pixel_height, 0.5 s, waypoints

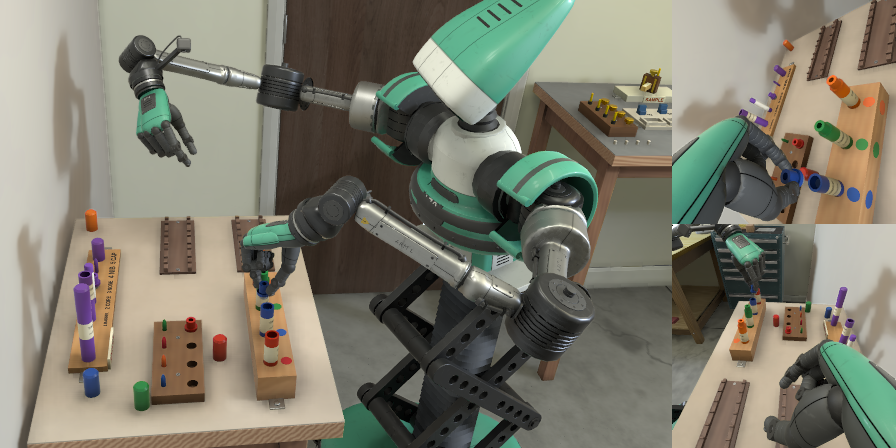R -229 657 1321, 57 82 -4, -7 0 -100, 21, tips 15 22 124, 15 72 126, 7 43 74, -10 40 66, -22 39 60. L -52 701 971, -14 98 -12, 83 5 -55, 4, tips 15 -34 124, 16 -59 125, 6 -45 63, -10 -42 56, -22 -42 51. Base. Camera 843, 5 51 86, 100 -9 0

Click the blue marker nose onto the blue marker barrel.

R187153186500500500499t500500500i500501499m500500500r500500499l500500500 L268286134500500499496t502490497i501509497m500500500r499500501l500500500 B500500500
